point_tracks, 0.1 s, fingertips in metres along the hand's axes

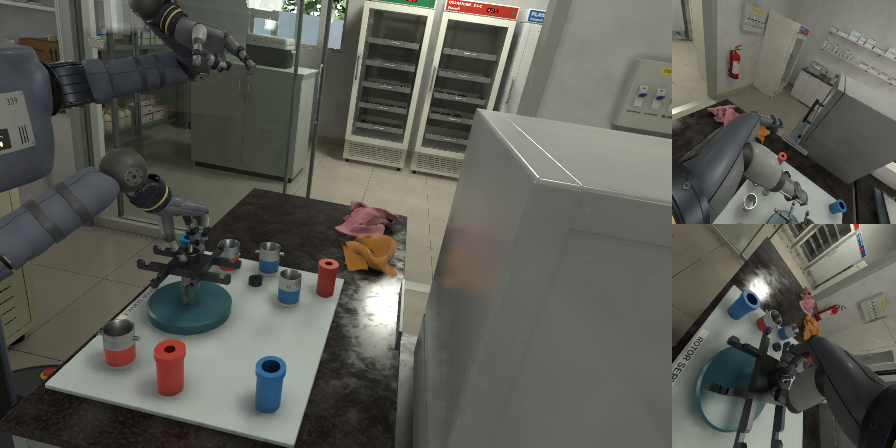R -293 56 894, 15 93 33, 38 -37 85, 27, tips 13 26 124, 23 67 125, 5 67 125, -10 43 56, -22 42 51. L -231 -332 927, 41 83 -38, -79 12 -60, 96, tips 15 12 123, 23 -106 124, 6 -106 125, -10 -40 70, -21 -38 67. Camera 599, 13 -91 -40
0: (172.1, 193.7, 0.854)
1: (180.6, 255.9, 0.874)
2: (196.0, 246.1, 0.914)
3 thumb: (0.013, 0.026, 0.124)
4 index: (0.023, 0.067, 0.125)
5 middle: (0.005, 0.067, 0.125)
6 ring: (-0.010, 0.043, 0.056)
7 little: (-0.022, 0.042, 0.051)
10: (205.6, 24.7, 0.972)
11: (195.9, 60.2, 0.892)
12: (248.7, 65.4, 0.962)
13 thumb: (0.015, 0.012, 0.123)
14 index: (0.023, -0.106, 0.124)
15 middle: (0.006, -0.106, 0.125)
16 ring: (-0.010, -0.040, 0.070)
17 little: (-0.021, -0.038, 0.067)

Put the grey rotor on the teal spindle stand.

0: (172.3, 193.9, 0.854)
1: (183.2, 254.5, 0.881)
2: (193.7, 247.8, 0.908)
3 thumb: (0.017, 0.061, 0.110)
4 index: (0.021, 0.048, 0.119)
5 middle: (0.005, 0.051, 0.118)
7 little: (-0.021, 0.041, 0.052)
10: (205.7, 25.0, 0.973)
11: (196.0, 60.6, 0.893)
12: (248.8, 65.7, 0.962)
13 thumb: (0.015, 0.010, 0.124)
14 index: (0.023, -0.102, 0.125)
15 middle: (0.006, -0.104, 0.125)
16 ring: (-0.010, -0.040, 0.068)
17 little: (-0.021, -0.039, 0.062)
